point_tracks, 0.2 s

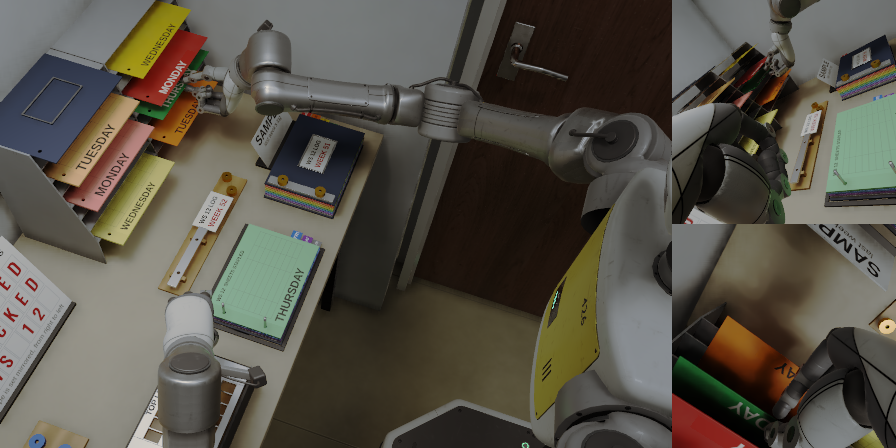R -292 -278 1338, -94 -17 28, 12 62 78, 0, tips 17 39 134, 17 62 136, 7 47 80, -11 43 71. L -209 166 1047, -13 33 94, 18 94 -30, 0, tips 25 -67 94, 24 -59 110, 6 -43 69, -11 -41 63. Base. Camera 1128, 8 -57 -82
0: (243.0, 91.1, 1.304)
1: (187.2, 80.0, 1.330)
2: (190.1, 87.8, 1.346)
3: (0.017, 0.039, 0.134)
4: (0.017, 0.062, 0.136)
5: (0.007, 0.047, 0.080)
6: (-0.011, 0.043, 0.071)
10: (196.2, 313.6, 0.934)
11: (202.2, 335.5, 1.043)
12: (200.6, 322.9, 1.050)
13: (0.025, -0.067, 0.094)
14: (0.024, -0.059, 0.110)
15: (0.006, -0.043, 0.069)
16: (-0.011, -0.041, 0.063)
base: (0.000, 0.000, 0.000)

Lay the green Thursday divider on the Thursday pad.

0: (238.7, 89.8, 1.304)
1: (183.0, 78.8, 1.331)
2: (186.0, 86.6, 1.346)
10: (196.3, 313.6, 0.934)
11: (202.3, 335.4, 1.043)
12: (200.7, 322.8, 1.049)
13: (0.024, -0.065, 0.103)
14: (0.023, -0.051, 0.075)
